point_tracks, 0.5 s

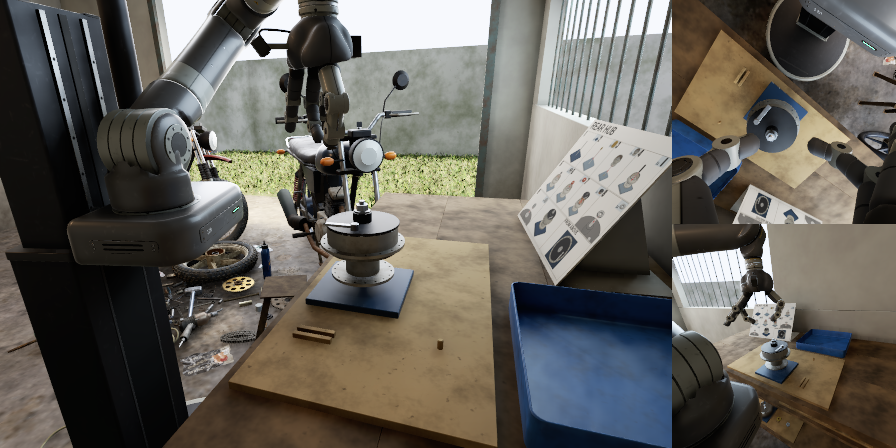R -20 -139 633, 3 94 33, -30 -31 90, 56, tips 0 -41 164, 30 124 157, 0 39 166, -30 125 157. Camera 361, -3 -94 -33
0: (319.5, 57.4, 0.594)
1: (329.7, 140.3, 0.599)
2: (316.9, 135.2, 0.668)
3: (0.000, -0.041, 0.164)
4: (0.030, 0.124, 0.157)
5: (0.000, 0.039, 0.166)
6: (-0.030, 0.125, 0.157)

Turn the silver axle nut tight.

done
